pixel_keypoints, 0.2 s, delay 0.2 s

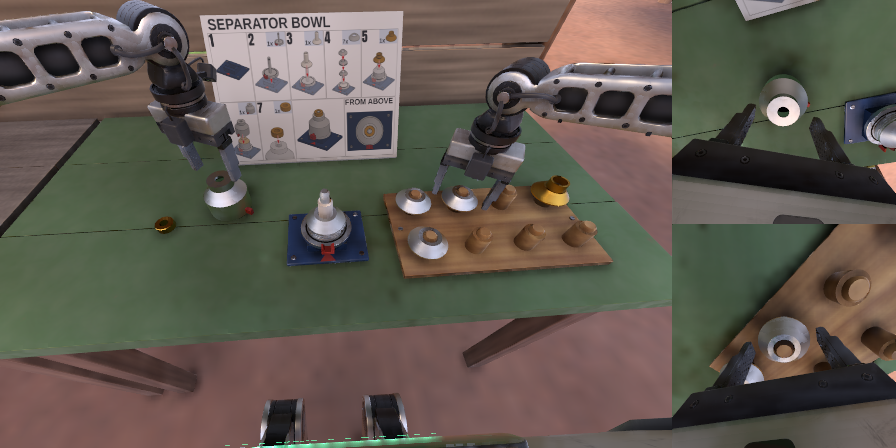R 250 -59 527, 0 62 78, 89 36 -29, 86. L -225 -104 491, 0 62 78, 93 28 -23, 76. Base. Head -3 52. Camera 424, 0 -62 -78

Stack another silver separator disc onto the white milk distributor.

R650378500603446493644465508 L350321500 B500500500 E500500
